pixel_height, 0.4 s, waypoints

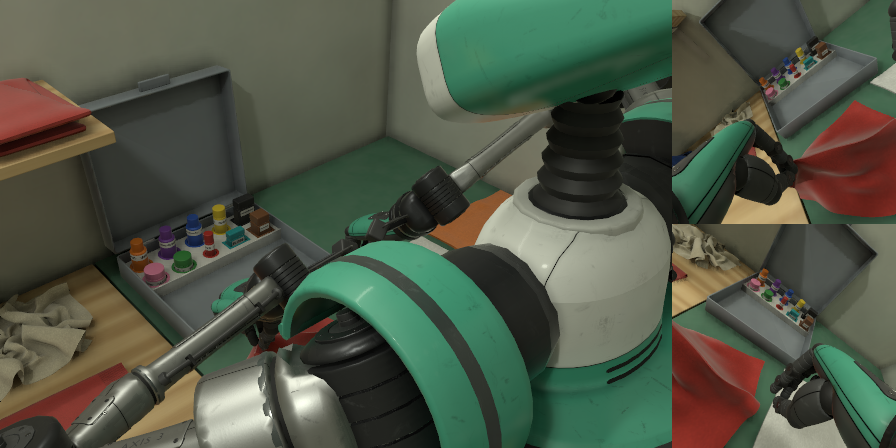R 45 664 822, -7 100 -2, -69 -3 73, 0, tips 13 37 124, 25 51 126, 6 52 126, -10 41 66, -21 39 59. L -105 665 687, 1 100 6, 64 4 -77, 0, tips 15 -39 122, 23 -44 123, 9 -53 124, -10 -43 56, -22 -42 51. Base. Camera 789, 0 56 83, 100 0 0

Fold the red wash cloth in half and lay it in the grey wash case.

R359254159500500500500t501505501i499499500m500499500r500500500l500500500 L254314156500500500501t504473487i495512493m496515492r499500500l500500500
